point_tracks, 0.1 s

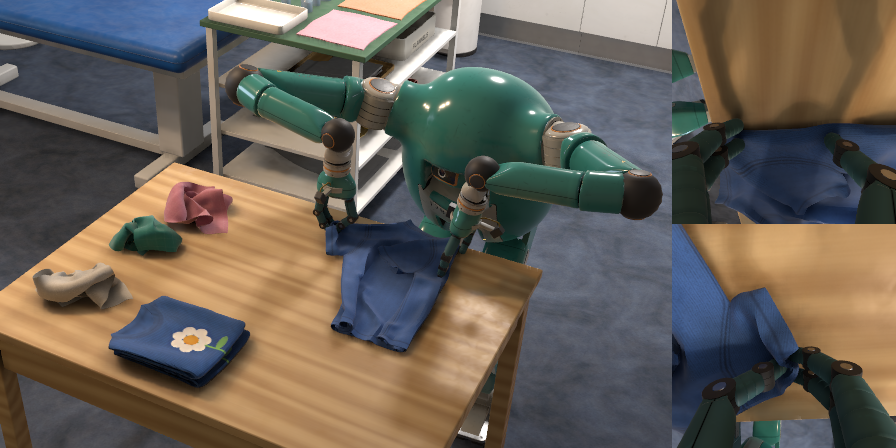R 0 8 2124, -2 83 55, -89 -27 37, 0, tips 0 -5 141, 12 7 145, -12 7 144. L 249 74 2047, -20 75 64, -45 51 -73, 84, tips 0 51 146, 12 -50 147, -12 -49 147. Base. Camera 1978, 2 -84 -55
0: (335.9, 180.7, 2.058)
1: (338.8, 227.7, 2.120)
2: (330.8, 225.3, 2.127)
3: (0.000, -0.005, 0.141)
4: (0.012, 0.007, 0.145)
5: (-0.012, 0.007, 0.144)
10: (465.6, 215.5, 1.970)
11: (441.2, 270.0, 2.009)
12: (458.5, 244.5, 2.085)
13: (0.000, 0.051, 0.146)
14: (0.012, -0.050, 0.147)
15: (-0.012, -0.049, 0.147)
base: (0.000, 0.000, 0.000)

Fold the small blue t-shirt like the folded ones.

0: (335.4, 171.4, 2.049)
1: (338.3, 218.8, 2.112)
2: (330.3, 216.5, 2.119)
3: (0.000, 0.014, 0.130)
4: (0.012, -0.011, 0.136)
5: (-0.012, -0.010, 0.135)
10: (465.3, 216.6, 1.971)
11: (441.1, 271.0, 2.011)
12: (458.4, 245.1, 2.086)
15: (-0.012, -0.050, 0.147)
